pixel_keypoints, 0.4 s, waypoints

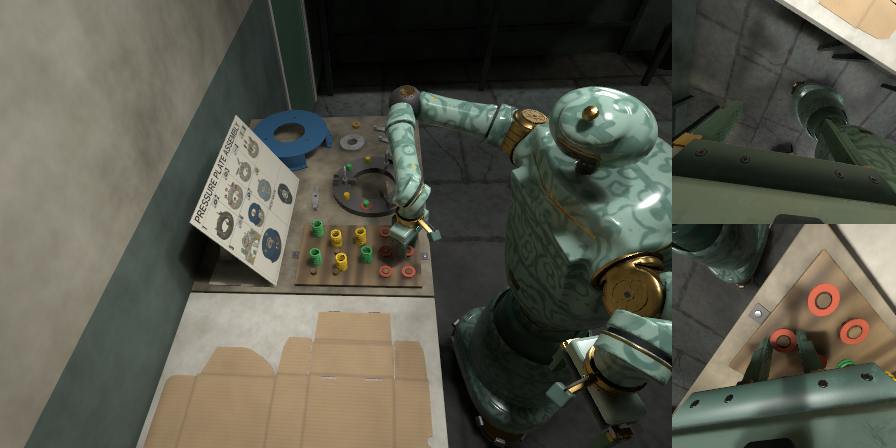R 196 67 1119, 9 65 75, -65 61 -45, 35. L 381 283 648, 8 65 75, -14 -74 66, 110. Base. Camera 925, -8 -65 -75

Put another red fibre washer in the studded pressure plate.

R566471486570508486560524489 L769722500 B500500500
